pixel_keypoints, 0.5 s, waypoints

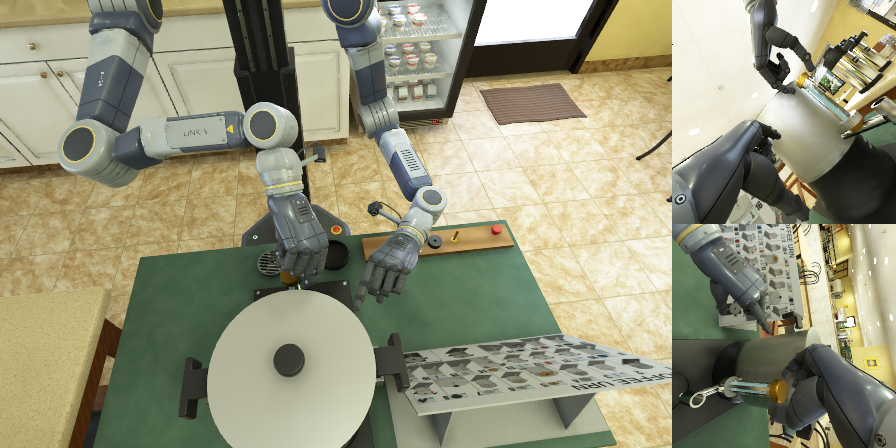R -72 81 592, -32 81 49, 73 54 -42, 27, tips 15 18 124, 15 76 125, 6 43 74, -10 40 66, -22 39 60. L 64 145 660, -31 95 7, 45 9 89, 71, tips 15 12 123, 15 -106 124, 6 -43 77, -10 -40 66, -21 -39 60. Base. Camera 807, -2 -59 -81

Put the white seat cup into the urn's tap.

R474477485446557485462578487t500500500i500500500m500500499r500500500l500501499 L555520505541606495527612526t500485501i500517501m500500498r500500499l500500499 B500500500
